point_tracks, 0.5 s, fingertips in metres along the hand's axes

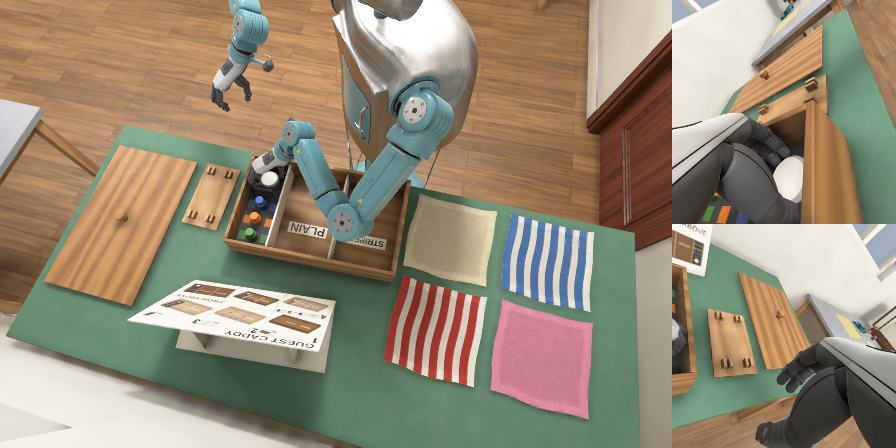R -288 -353 1072, 4 38 93, -90 42 -13, 50, tips 15 15 124, 21 79 126, 4 79 126. L -209 -144 1158, -3 41 91, 94 -29 16, 60, tips 15 -9 124, 21 -84 126, 4 -84 126. Base. Camera 1063, -4 -37 -93
0: (222.1, 69.5, 0.961)
1: (246.7, 96.4, 1.076)
2: (224.3, 105.6, 1.067)
3 thumb: (0.015, 0.015, 0.124)
4 index: (0.021, 0.079, 0.126)
5 middle: (0.004, 0.079, 0.126)
10: (262.4, 155.0, 1.049)
11: (280.5, 173.5, 1.165)
12: (255.8, 180.5, 1.152)
13 thumb: (0.015, -0.009, 0.124)
14 index: (0.021, -0.084, 0.126)
15 middle: (0.004, -0.084, 0.126)
base: (0.000, 0.000, 0.000)

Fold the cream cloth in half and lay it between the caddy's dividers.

0: (223.6, 72.6, 0.963)
1: (247.7, 99.3, 1.079)
2: (225.9, 108.2, 1.070)
4 index: (0.021, 0.078, 0.126)
5 middle: (0.004, 0.078, 0.126)
10: (259.9, 149.0, 1.020)
11: (278.6, 168.8, 1.136)
12: (253.5, 175.8, 1.123)
13 thumb: (0.015, -0.009, 0.123)
15 middle: (0.004, -0.083, 0.126)
